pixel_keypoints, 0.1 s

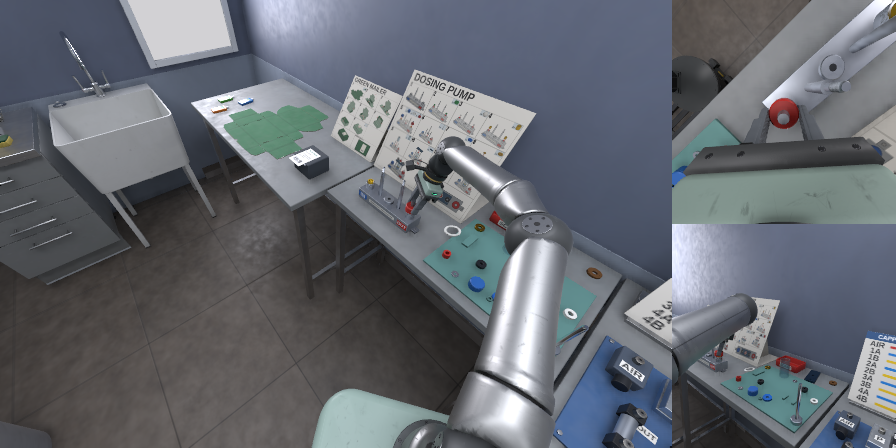R 263 -61 921, -27 65 71, -3 -74 67, 41. Base. Camera 729, 0 -67 -74

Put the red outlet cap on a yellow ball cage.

R593434507577482510574466502 B500500500
